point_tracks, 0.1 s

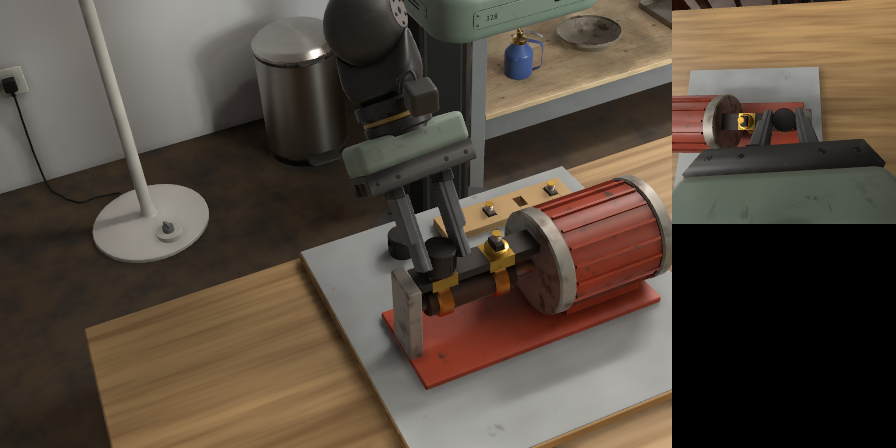R 99 26 823, 32 94 11, -90 34 -28, 31. Camera 706, -8 -75 -65
0: (399.4, 129.6, 0.810)
1: (462.3, 241.0, 0.830)
2: (415.5, 259.8, 0.816)

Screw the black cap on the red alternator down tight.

0: (428.1, 125.5, 0.814)
1: (462.6, 249.9, 0.824)
2: (415.4, 254.3, 0.825)
